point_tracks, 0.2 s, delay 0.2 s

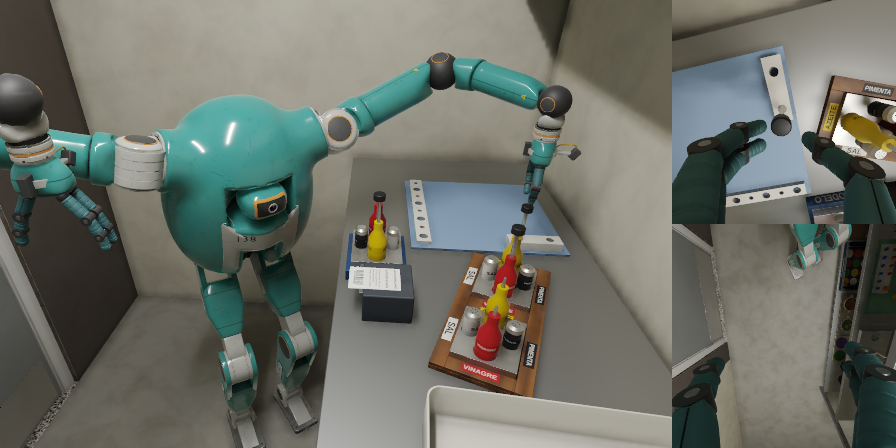R -456 25 761, 0 85 52, 100 1 -2, 126, tips 0 -75 146, 12 74 147, -12 74 147. L 497 -77 1146, 1 85 52, -34 49 -80, 38, tips 0 28 145, 12 -27 147, -12 -27 147. Base. Camera 707, 0 -85 -53
0: (40.0, 172.6, 0.698)
1: (21.6, 236.9, 0.762)
2: (107.1, 238.2, 0.759)
3: (0.000, -0.075, 0.146)
4: (0.012, 0.074, 0.147)
5: (-0.012, 0.074, 0.147)
10: (541.9, 148.2, 1.083)
11: (531.0, 197.8, 1.123)
12: (530.9, 187.8, 1.169)
13: (0.000, 0.028, 0.145)
14: (0.012, -0.027, 0.147)
15: (-0.012, -0.027, 0.147)
base: (0.000, 0.000, 0.000)

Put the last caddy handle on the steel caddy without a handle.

0: (39.9, 172.8, 0.698)
1: (21.5, 237.0, 0.762)
2: (107.0, 238.4, 0.759)
10: (541.3, 151.4, 1.089)
11: (530.7, 200.7, 1.128)
12: (530.2, 190.5, 1.175)
15: (-0.012, -0.026, 0.146)
